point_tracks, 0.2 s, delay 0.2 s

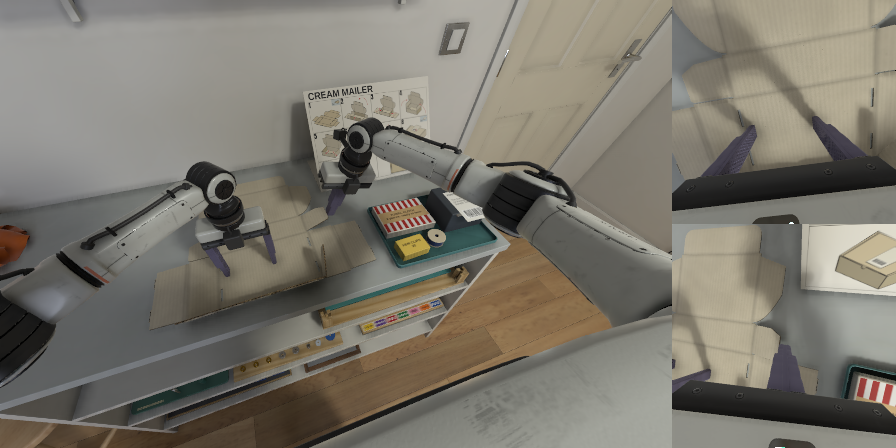R -15 -40 712, -30 55 78, 91 -7 40, 0. L -215 100 621, 0 66 75, 95 -24 21, 104. Base. Head -18 48. Camera 543, 0 -67 -74
0: (343.2, 180.5, 0.618)
1: (326.5, 209.1, 0.708)
2: (332.9, 208.8, 0.716)
10: (234.9, 232.7, 0.532)
11: (273.9, 256.4, 0.635)
12: (223.6, 269.9, 0.608)
base: (0.000, 0.000, 0.000)
head: (-0.313, 0.839)

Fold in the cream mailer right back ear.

0: (340.7, 177.9, 0.611)
1: (316.1, 206.3, 0.687)
2: (322.4, 207.1, 0.698)
10: (236.2, 238.2, 0.542)
11: (274.9, 260.9, 0.644)
12: (225.2, 274.3, 0.618)
base: (0.000, 0.000, 0.001)
